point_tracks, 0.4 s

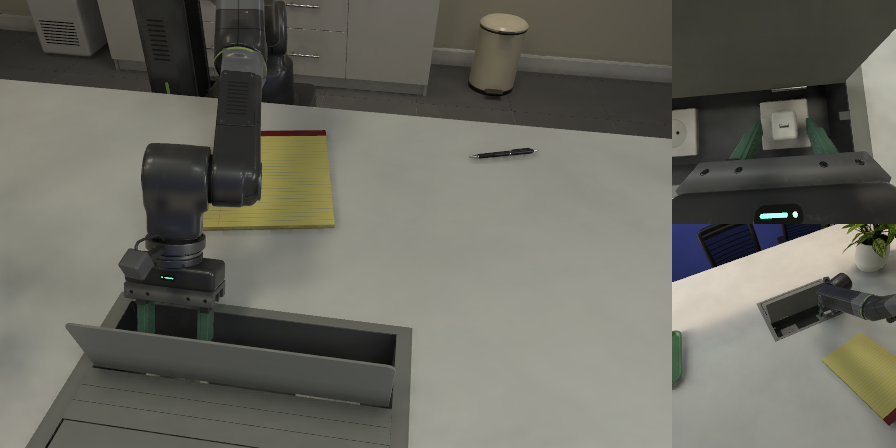R -205 160 674, -8 96 26, -99 -11 9, 62. Camera 1290, 3 -77 -64
0: (174.9, 259.6, 0.643)
1: (205.7, 352.6, 0.670)
2: (143.9, 344.3, 0.678)

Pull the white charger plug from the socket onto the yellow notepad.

0: (174.9, 274.8, 0.649)
1: (205.4, 366.6, 0.676)
2: (144.0, 358.2, 0.683)
